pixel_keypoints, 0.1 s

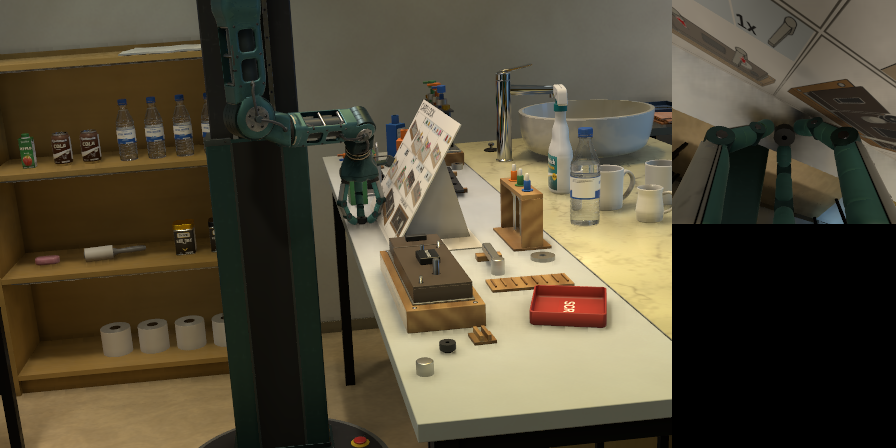R 61 -18 2102, 7 96 26, 6 25 -97, 28, tips 0 -22 152, 19 11 152, -20 11 152. Base. Camera 1373, -7 -96 -26

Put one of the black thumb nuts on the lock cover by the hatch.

R521414500524485498525490502t500505500i497498500m503498500 B500500500
